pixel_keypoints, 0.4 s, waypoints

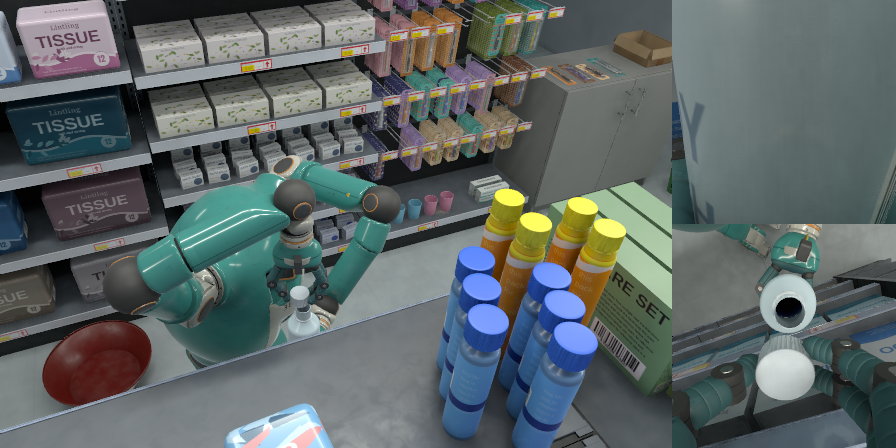R -72 138 1087, -1 76 65, 100 -5 8, 28, tips 0 -23 145, 12 20 146, -12 22 146. L -80 348 1231, -22 60 -77, -97 -17 14, 12, tips 0 19 142, 12 -11 143, -12 -12 143. Camera 2078, 1 -77 -64

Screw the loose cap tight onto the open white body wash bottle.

R461546508456608512472607511t500529487i500477491m500477491 L477669499459729499467733500t500476488i500512496m500510497
